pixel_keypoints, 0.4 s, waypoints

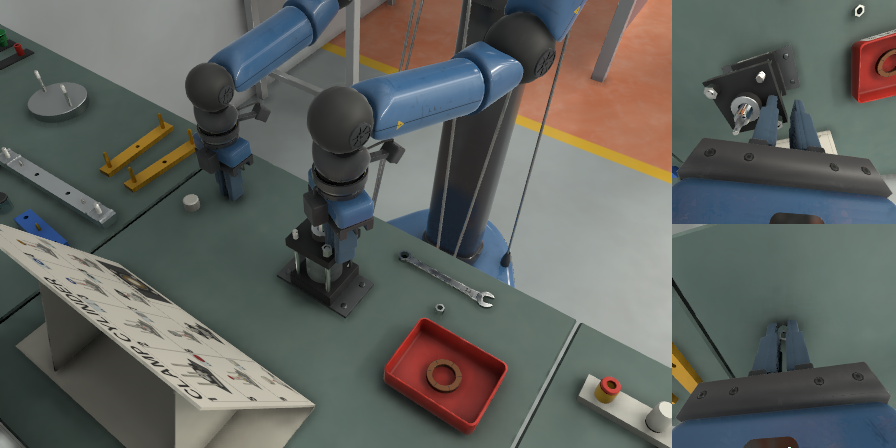R -194 -64 1054, 1 67 74, 79 44 -42, 12. L 6 32 806, 1 67 74, 46 66 -60, 20. Base. Camera 1599, -1 -67 -74

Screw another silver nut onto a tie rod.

R385373500391445498399452503 L501459482507562485496536482 B500500501
